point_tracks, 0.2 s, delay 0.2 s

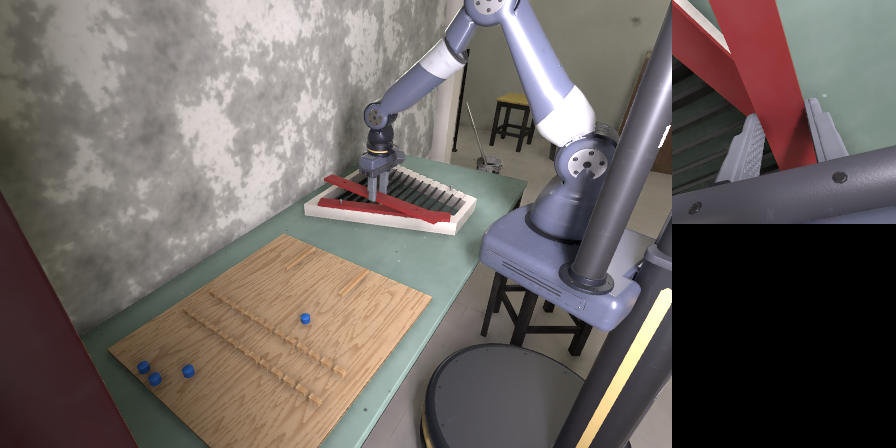R 117 -85 1088, 2 85 52, -69 39 -61, 37. Base. Camera 615, -3 -85 -53
0: (378.3, 152.0, 1.025)
1: (383.0, 189.2, 1.105)
2: (370.2, 196.1, 1.070)
base: (0.000, 0.000, 0.000)

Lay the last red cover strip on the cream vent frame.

0: (396.2, 139.8, 1.093)
1: (396.1, 177.6, 1.162)
2: (391.8, 179.7, 1.150)
